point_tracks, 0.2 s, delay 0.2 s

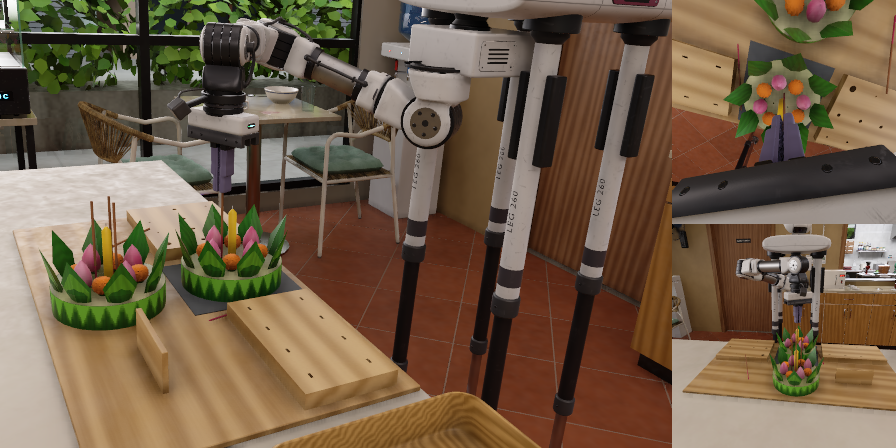R -188 -66 1111, -7 94 33, -86 -23 46, 3. Base. Camera 517, 6 -94 -34
0: (222.4, 110.9, 1.072)
1: (226.6, 184.5, 1.106)
2: (215.9, 181.7, 1.117)
base: (0.000, 0.000, 0.000)

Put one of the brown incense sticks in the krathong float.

0: (222.6, 117.8, 1.076)
1: (225.9, 190.7, 1.111)
2: (216.5, 188.2, 1.120)
